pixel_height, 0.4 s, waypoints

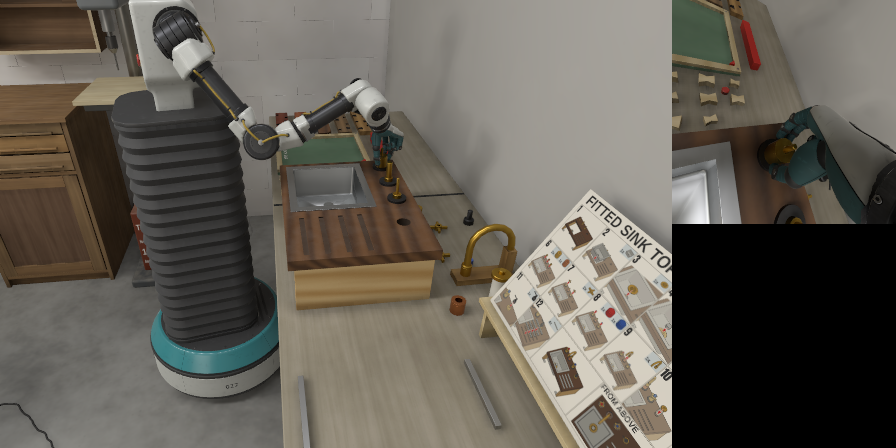R 145 605 1328, 0 100 0, 55 0 84, 37, tips 15 21 125, 24 72 125, 7 73 126, -10 40 66, -22 39 59. Base. Camera 786, 0 54 84, 100 -1 0

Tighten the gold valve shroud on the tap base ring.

R381157181500500501497t500503500i499497500m500497500l500500500 B500500500
